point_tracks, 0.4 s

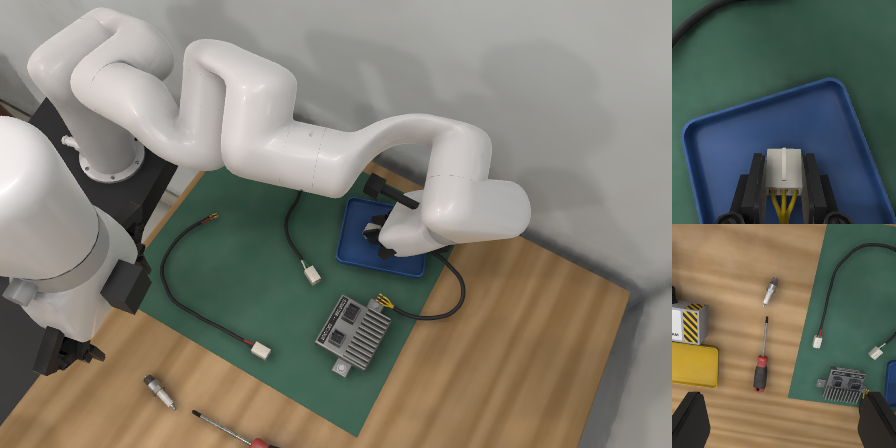R -226 83 602, -7 43 90, 33 -84 43, 89. L 76 9 992, -54 10 83, 48 -78 41, 22. Camera 934, 7 -43 -90
0: (71.4, 260.4, 0.494)
1: (83.2, 355.9, 0.579)
2: (136.5, 258.3, 0.625)
10: (429.7, 220.5, 0.892)
11: (386.5, 218.4, 1.001)
12: (375.3, 238.2, 0.984)

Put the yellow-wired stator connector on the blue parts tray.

0: (71.7, 260.3, 0.494)
1: (83.5, 355.8, 0.579)
2: (136.7, 258.2, 0.625)
10: (429.6, 220.7, 0.893)
11: (388.6, 215.3, 1.005)
12: (373.3, 242.1, 0.981)
